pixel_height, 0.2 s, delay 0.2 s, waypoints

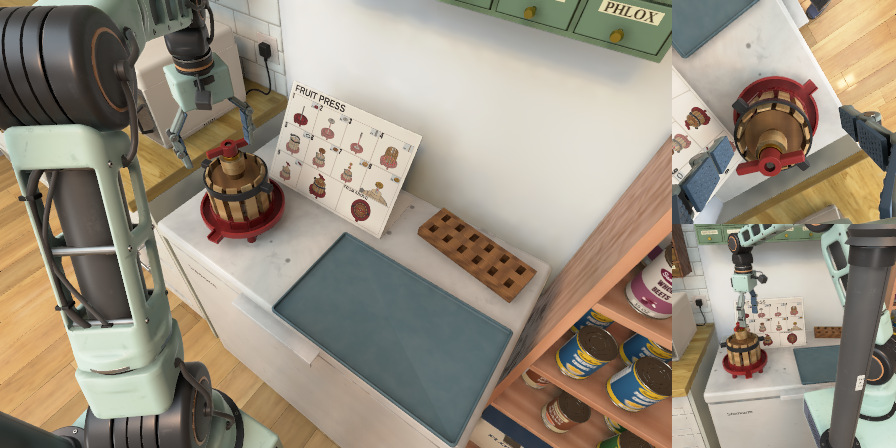R -234 524 631, 0 100 1, -83 0 -56, 121. Base. Camera 815, 1 77 64, 100 -1 0

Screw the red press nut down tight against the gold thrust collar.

R213158306499500500500 B500501500
